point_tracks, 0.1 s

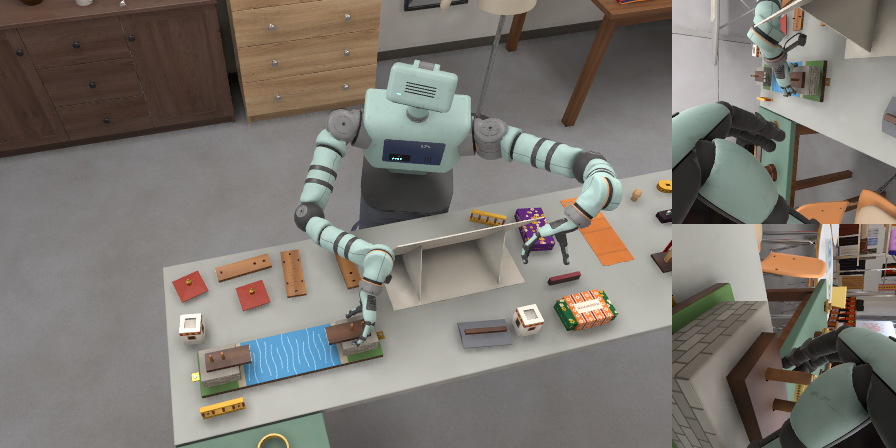R 47 286 1535, -58 64 50, 25 72 -64, 76, tips 13 -5 104, 18 84 106, 3 83 105. L 510 86 1365, -2 95 32, 99 6 -12, 81, tips 12 9 104, 18 -87 104, 4 -88 105. Base. Camera 1445, 0 -63 -78
0: (379.6, 302.4, 1.476)
1: (347.6, 313.1, 1.566)
2: (357.1, 342.7, 1.505)
3: (0.013, -0.005, 0.104)
4: (0.018, 0.084, 0.106)
5: (0.003, 0.083, 0.105)
10: (551.7, 211.5, 1.326)
11: (566.2, 260.0, 1.359)
12: (523.4, 257.2, 1.371)
13: (0.012, 0.009, 0.104)
14: (0.018, -0.087, 0.104)
15: (0.004, -0.088, 0.105)
base: (0.000, 0.000, 0.000)

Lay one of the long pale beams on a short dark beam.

0: (379.6, 299.3, 1.464)
1: (347.4, 310.2, 1.555)
2: (357.1, 340.0, 1.493)
4: (0.018, 0.084, 0.105)
5: (0.003, 0.084, 0.105)
10: (551.7, 211.5, 1.326)
11: (566.1, 260.0, 1.359)
12: (523.3, 257.2, 1.371)
14: (0.018, -0.088, 0.105)
